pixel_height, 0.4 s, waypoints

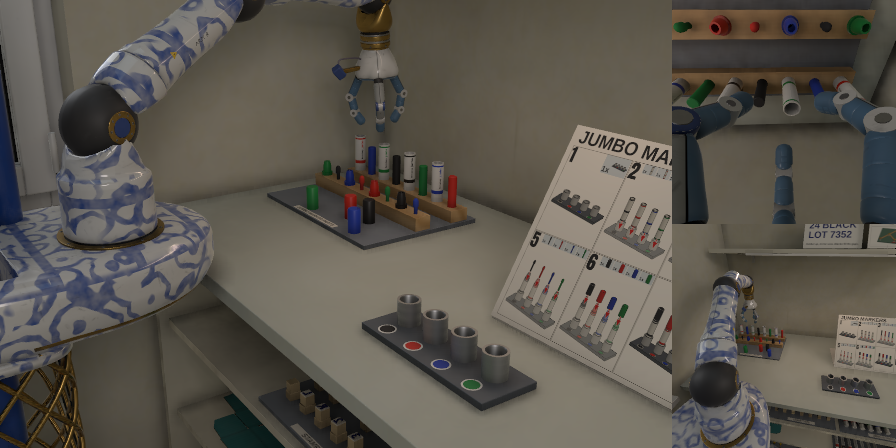R 84 356 1611, 5 100 7, -4 -7 100, 61, tips 0 -39 146, 33 19 146, -33 19 146. Base. Camera 522, 0 34 94, 100 1 0

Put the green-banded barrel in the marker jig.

R380124150501500499501t500500500i500500500m500500500 B500500500
